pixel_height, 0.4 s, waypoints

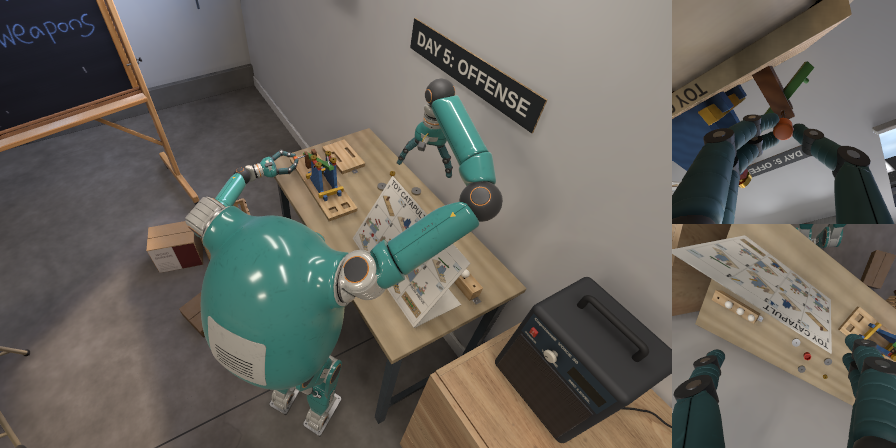R 258 775 916, 0 100 0, -89 0 46, 126, tips 0 -75 146, 12 74 147, -12 74 147. L -189 1115 1362, 90 -3 43, -39 -50 77, 12, tips 0 16 145, 12 -13 146, -12 -12 146. Base. Camera 1204, 0 75 66, 100 1 0

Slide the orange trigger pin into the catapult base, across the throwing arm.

R424164429m500500500 L297157089500500500488t500492497i500509496m500504499 B500500500
